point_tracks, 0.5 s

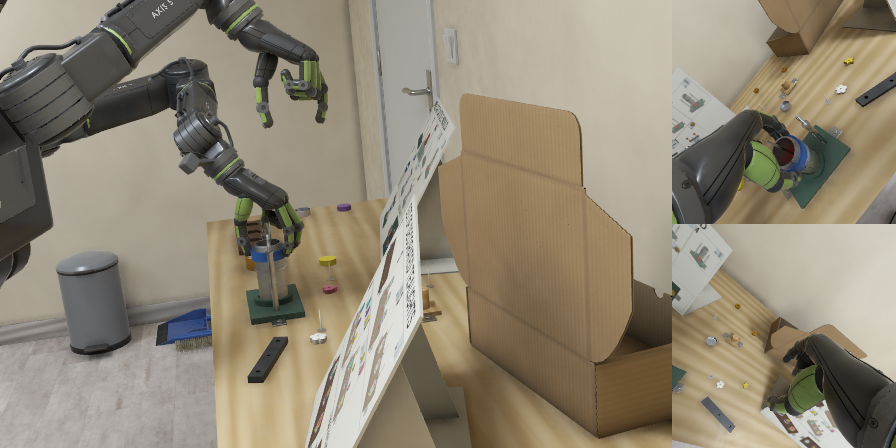R -59 -152 1285, 8 99 15, 99 -9 7, 39, tips 15 10 125, 15 83 125, 6 44 74, -10 41 66, -22 39 59. L -114 41 1544, 10 96 25, -97 4 22, 53, tips 15 -11 124, 24 -79 126, 7 -80 125, -10 -43 56, -22 -41 51. Base. Camera 525, -10 -96 -25
0: (285.8, 28.4, 1.267)
1: (272.4, 116.8, 1.283)
2: (314.0, 113.3, 1.287)
3: (0.015, 0.010, 0.125)
4: (0.015, 0.083, 0.125)
5: (0.006, 0.044, 0.074)
6: (-0.010, 0.041, 0.066)
7: (-0.022, 0.039, 0.059)
10: (259.2, 177.8, 1.513)
11: (247.0, 247.7, 1.552)
12: (288.4, 246.2, 1.536)
13: (0.015, -0.011, 0.124)
14: (0.024, -0.079, 0.126)
15: (0.007, -0.080, 0.125)
16: (-0.010, -0.043, 0.056)
17: (-0.022, -0.041, 0.051)
base: (0.000, 0.000, 0.000)

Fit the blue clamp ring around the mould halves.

0: (285.8, 28.3, 1.267)
1: (272.3, 116.7, 1.283)
2: (314.0, 113.3, 1.287)
4: (0.015, 0.084, 0.125)
7: (-0.021, 0.039, 0.059)
10: (259.9, 185.4, 1.516)
11: (251.8, 254.8, 1.553)
12: (284.9, 253.7, 1.540)
13: (0.015, -0.024, 0.123)
14: (0.024, -0.073, 0.124)
15: (0.006, -0.073, 0.124)
16: (-0.010, -0.044, 0.056)
17: (-0.021, -0.041, 0.051)
